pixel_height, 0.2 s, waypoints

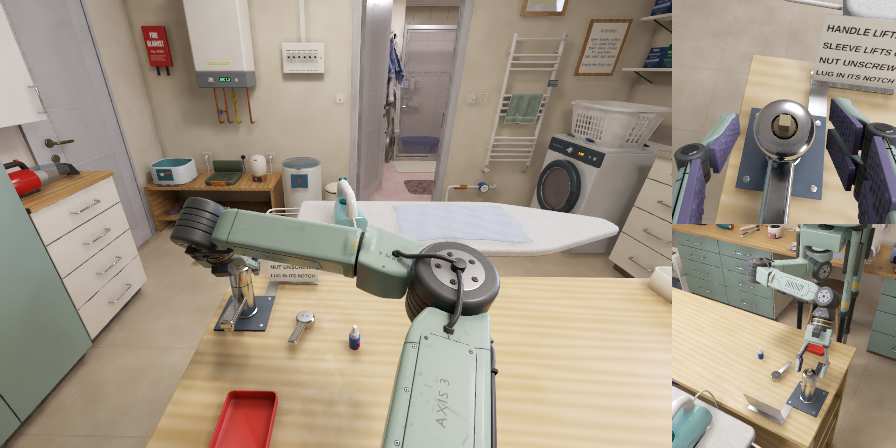R -222 399 578, -7 75 66, 99 0 11, 70. Camera 546, 0 45 89, 100 0 0

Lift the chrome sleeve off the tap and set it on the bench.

R238268134500500500500
